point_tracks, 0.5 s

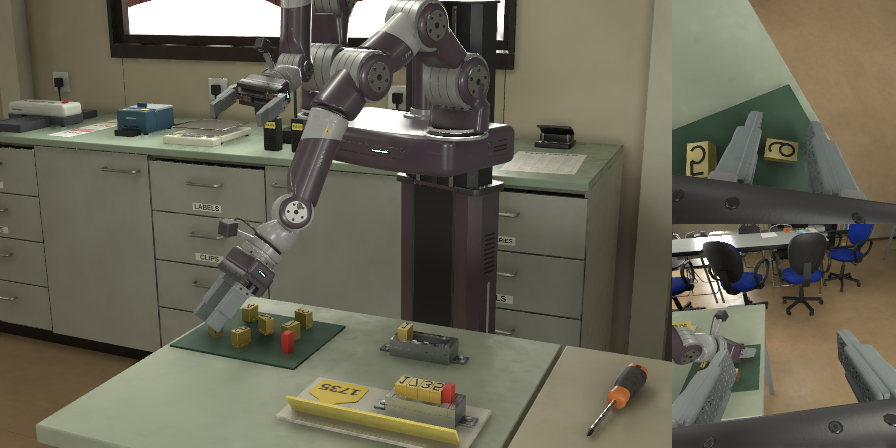R -188 -214 1747, -45 51 -73, -89 -22 40, 94. L -210 155 1504, -61 78 -15, -49 -22 84, 41. Base. Camera 578, -1 -96 -26
0: (269.0, 87.0, 1.835)
1: (262.8, 117.1, 1.725)
2: (212.7, 106.7, 1.770)
10: (253.7, 259.3, 1.522)
11: (202.0, 310.4, 1.530)
12: (215.9, 321.9, 1.478)
base: (0.000, 0.000, 0.000)

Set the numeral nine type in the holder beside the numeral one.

0: (269.0, 87.0, 1.835)
1: (262.7, 117.2, 1.724)
2: (212.7, 106.8, 1.770)
10: (253.5, 254.9, 1.520)
11: (206.1, 309.8, 1.511)
12: (210.9, 313.7, 1.493)
